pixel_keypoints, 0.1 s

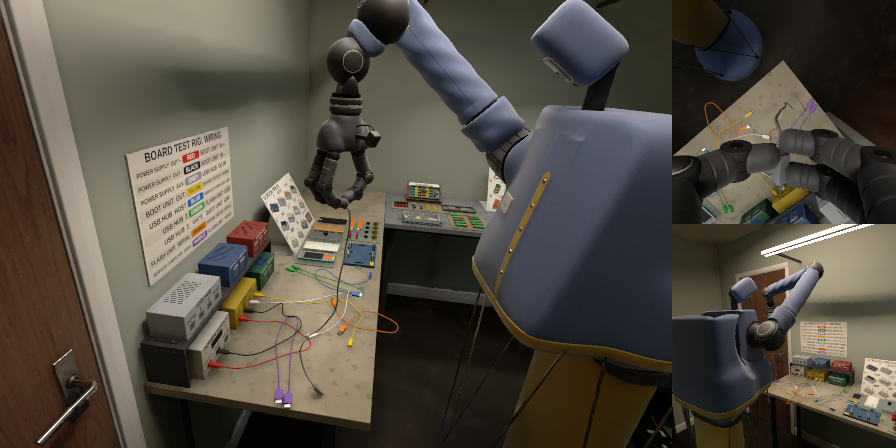R 9 -41 718, -5 92 38, -79 20 -58, 0, tips 0 -15 160, 15 5 161, -15 12 160. Base. Camera 739, 5 -92 -38

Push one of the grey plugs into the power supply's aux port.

R518410545516492539512495544t500519487i500484490m500487493 B500500500
